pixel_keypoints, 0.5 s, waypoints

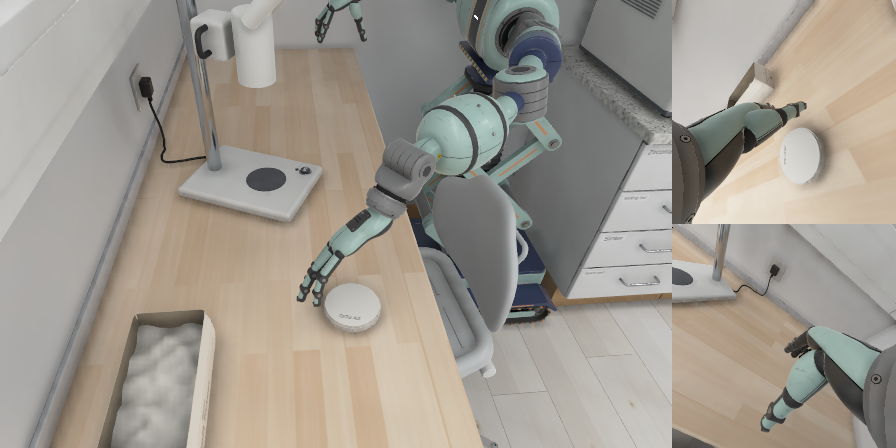R 16 -502 1293, -2 75 66, -100 5 -9, 96, tips 15 -12 123, 21 106 124, 4 106 125, -13 107 122. L 35 99 805, 14 90 42, 95 -24 21, 42, tips 75 -81 89, 26 -133 108, 5 -144 111, -17 -123 113. Camera 1511, 2 -75 -66

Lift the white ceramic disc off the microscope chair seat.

R506151500 L510491500552573507487601493t443593534i498528516m501537514r507584454
